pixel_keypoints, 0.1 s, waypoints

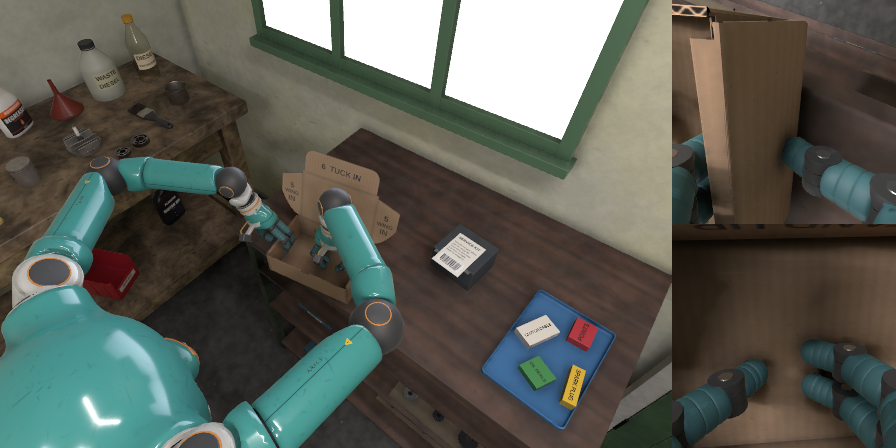R -10 104 1096, -4 62 78, -89 -37 25, 19, tips 0 -18 145, 12 18 147, -12 18 146. L -142 56 1135, 43 65 62, -80 -4 60, 3, tips 0 6 141, 12 -13 146, -12 -14 146. Base. Camera 1735, -4 -66 -75

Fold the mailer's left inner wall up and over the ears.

R497521504504567503487556505t500492504i500499499m500500500 L423491488444529496448530501t500497500i500509496m500511495 B500499500
